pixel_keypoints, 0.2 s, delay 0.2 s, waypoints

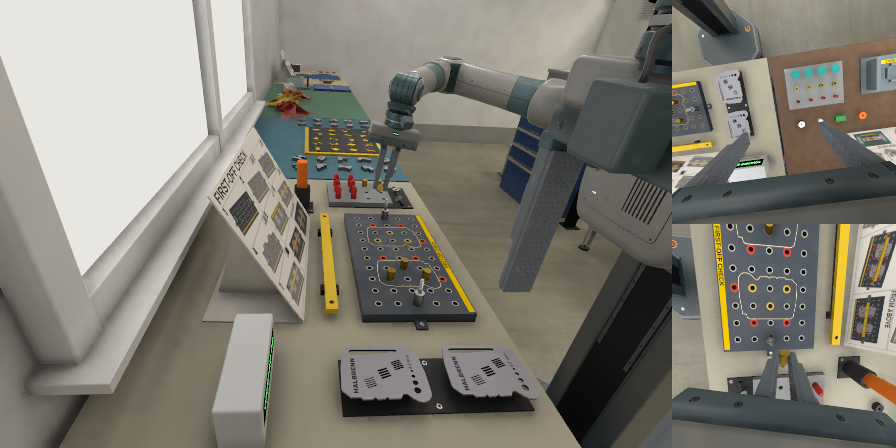R 125 -110 996, -19 87 45, -98 -20 -2, 17. L 155 78 230, -6 87 49, 7 49 -87, 128. Base. Camera 485, 6 -87 -49

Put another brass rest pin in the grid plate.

R563381492554446472547443473 L829417500837858499677573500 B499500500
